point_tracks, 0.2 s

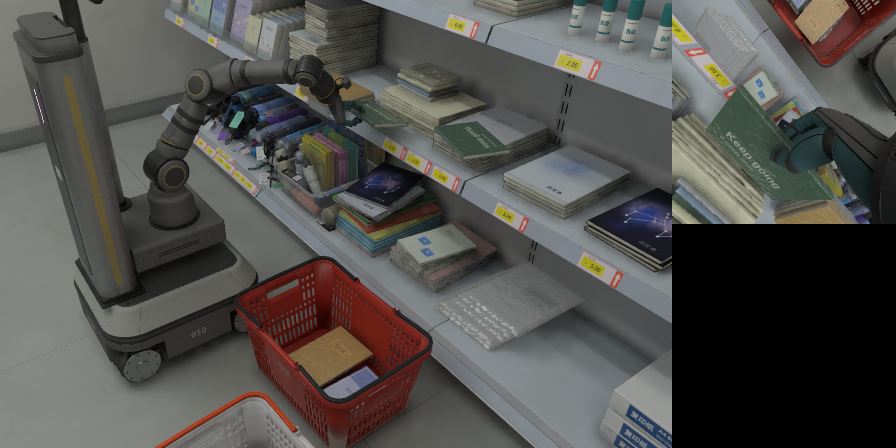R 69 -305 1689, 78 -12 61, -17 90 40, 5, tips 14 34 103, 18 51 105, 4 50 105. Base. Camera 1378, 0 -83 -56
0: (325.5, 112.4, 1.615)
1: (360.8, 107.4, 1.684)
2: (359.2, 116.2, 1.694)
3: (0.014, 0.034, 0.103)
4: (0.018, 0.051, 0.105)
5: (0.004, 0.050, 0.105)
base: (0.000, 0.000, 0.000)

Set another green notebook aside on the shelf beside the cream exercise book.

0: (336.7, 123.4, 1.657)
1: (370.7, 114.6, 1.722)
2: (370.0, 121.5, 1.731)
3: (0.014, 0.052, 0.094)
4: (0.018, 0.043, 0.102)
5: (0.003, 0.044, 0.102)
